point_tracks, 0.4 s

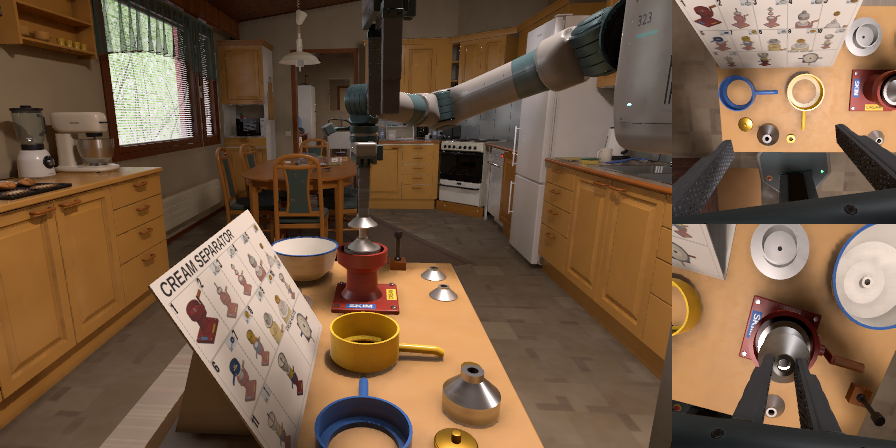R 65 -32 1058, 1 97 24, -6 -23 97, 27. L 69 -177 658, 1 97 24, -6 -24 97, 128. Base. Camera 449, -1 -97 -24
0: (362.2, 160.1, 1.029)
1: (363.0, 212.0, 1.035)
2: (360.8, 208.0, 1.080)
10: (382.1, 19.2, 0.629)
11: (373.8, 106.5, 0.730)
12: (389.8, 104.0, 0.586)
base: (0.000, 0.000, 0.000)

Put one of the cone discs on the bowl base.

0: (362.0, 165.4, 1.032)
1: (362.2, 215.9, 1.050)
2: (361.2, 214.1, 1.070)
